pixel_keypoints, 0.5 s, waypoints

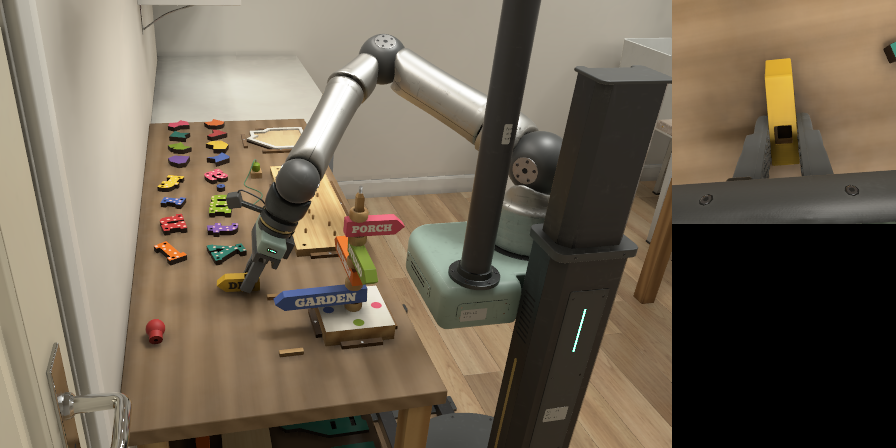R -165 107 1174, -44 81 37, -13 -47 87, 20. Base. Camera 679, 4 -88 -48

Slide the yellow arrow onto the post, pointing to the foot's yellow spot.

R458401393429484426434477412
